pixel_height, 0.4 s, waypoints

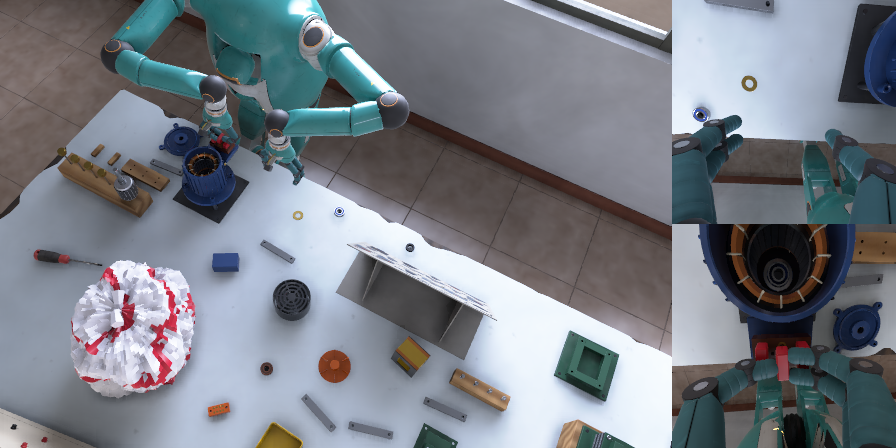R -304 1359 994, -7 100 3, -89 -7 44, 7, tips 0 -13 129, 12 11 130, -12 11 130. L -113 1377 892, -1 100 1, -88 -1 47, 91, tips 0 55 145, 12 -54 146, -12 -54 147. Base. Camera 1529, 3 89 46, 100 -4 0

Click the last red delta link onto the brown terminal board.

R219136180500500500493t500504499i500495497m500496498 L281170151500500500501t500500500i500500500m500500500 B500500500
